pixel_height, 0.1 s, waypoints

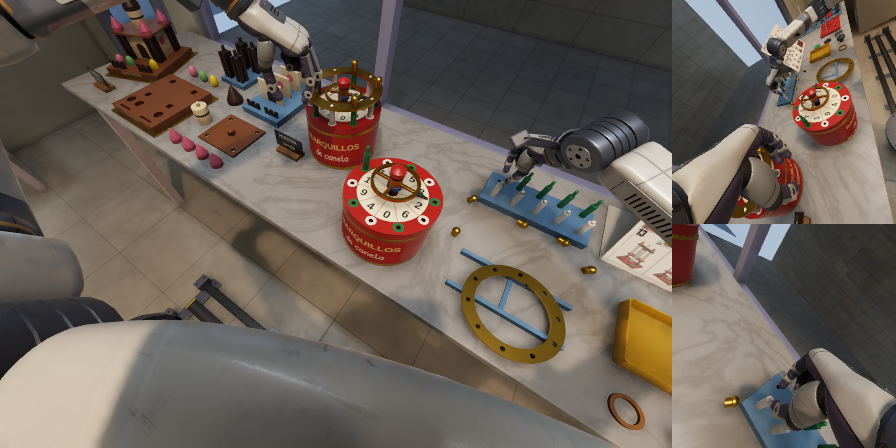R 406 454 436, 1 100 7, 17 -7 98, 9, tips 15 30 124, 15 64 125, 6 43 74, -10 40 66, -22 39 59. L -81 276 466, -1 100 0, -100 -1 0, 33, tips 15 -22 125, 24 -71 126, 6 -71 125, -10 -40 66, -21 -39 60. Camera 551, 0 84 54, 100 0 0

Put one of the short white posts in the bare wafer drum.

R506175087500500500499t500500500i499500500m500500500r500500500l501500499 L291092275500500500499t500500500i500500500m500500500r500500500l500500500
